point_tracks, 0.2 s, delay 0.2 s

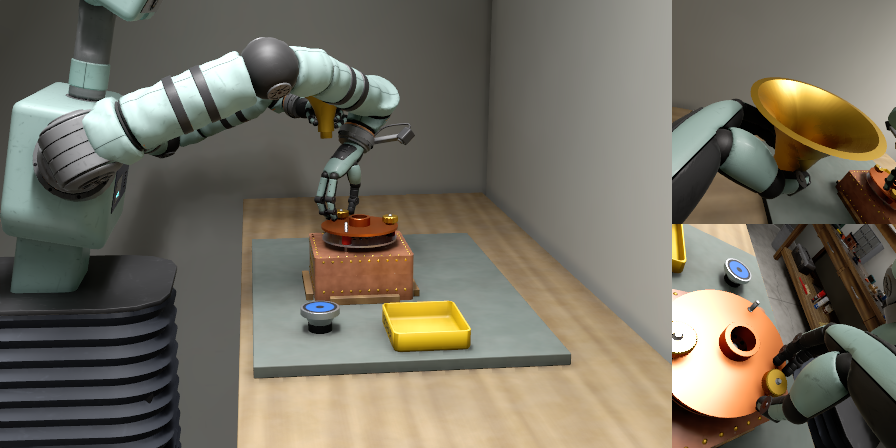R 9 -22 1638, 2 97 25, -70 19 -68, 34, tips 13 16 104, 21 64 105, 5 62 105. L -20 -211 1980, 9 53 -84, -100 3 -8, 28, tips 13 -18 104, 20 -59 105, 5 -60 105. Base. Camera 1363, -1 -97 -25
0: (339.0, 140.5, 1.608)
1: (351.1, 207.2, 1.656)
2: (328.8, 212.9, 1.619)
3: (0.013, 0.016, 0.104)
4: (0.021, 0.064, 0.105)
5: (0.005, 0.062, 0.105)
10: (320.7, 96.2, 2.081)
11: (313.5, 120.9, 1.978)
12: (336.8, 120.3, 1.982)
13: (0.013, -0.018, 0.104)
14: (0.020, -0.059, 0.105)
15: (0.005, -0.060, 0.105)
base: (0.000, 0.000, 0.000)

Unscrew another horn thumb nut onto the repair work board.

0: (339.5, 140.8, 1.607)
1: (356.0, 210.7, 1.633)
2: (324.7, 210.3, 1.639)
4: (0.020, 0.062, 0.105)
5: (0.005, 0.063, 0.106)
10: (320.8, 96.1, 2.080)
11: (317.1, 120.8, 1.978)
12: (333.3, 120.5, 1.981)
13: (0.015, -0.031, 0.101)
14: (0.019, -0.052, 0.104)
15: (0.005, -0.054, 0.103)
